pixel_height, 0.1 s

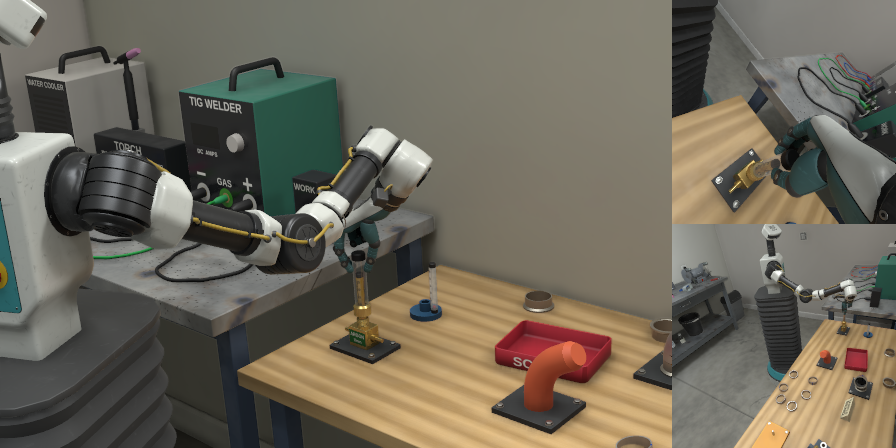R -14 740 1812, 0 100 0, -93 0 38, 17, tips 15 31 124, 24 62 125, 6 64 126, -10 42 56, -22 42 51. Base. Camera 916, -3 34 94, 100 8 0

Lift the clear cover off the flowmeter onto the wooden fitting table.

R357254197500526500485t501516495i499494498m500490496r500501499l501500500 B500500500
